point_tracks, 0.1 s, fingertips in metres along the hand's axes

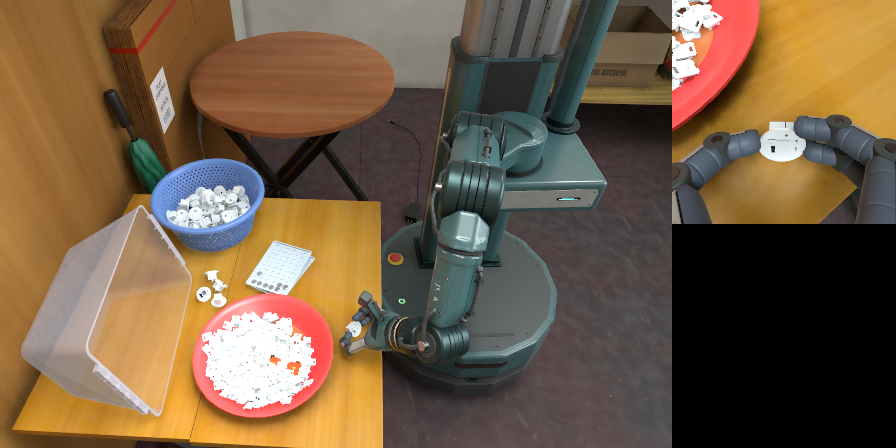R 31 195 959, -58 7 81, 60 -64 48, 22, tips 0 -21 108, 10 13 109, -10 18 109. Camera 826, -1 -71 -70
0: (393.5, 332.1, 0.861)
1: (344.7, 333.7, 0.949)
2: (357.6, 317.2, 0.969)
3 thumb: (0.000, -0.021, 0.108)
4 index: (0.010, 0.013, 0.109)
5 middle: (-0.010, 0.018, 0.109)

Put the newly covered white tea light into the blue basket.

0: (393.3, 333.2, 0.861)
1: (347.7, 330.6, 0.954)
2: (356.4, 320.2, 0.966)
3 thumb: (0.000, -0.020, 0.108)
4 index: (0.010, 0.011, 0.108)
5 middle: (-0.010, 0.017, 0.109)
